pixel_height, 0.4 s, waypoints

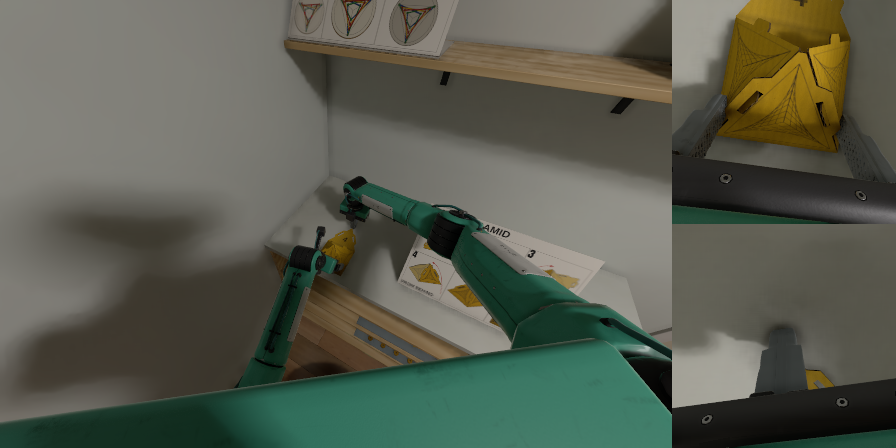R 74 724 622, 2 100 3, 88 0 -48, 0. L -27 702 436, 27 82 50, 88 0 -48, 95. Base. Head -7 49. Camera 737, 0 75 66, 100 0 0

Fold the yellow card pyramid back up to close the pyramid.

R352224027499500500501 L328259033500500500491 B500500500 E501500
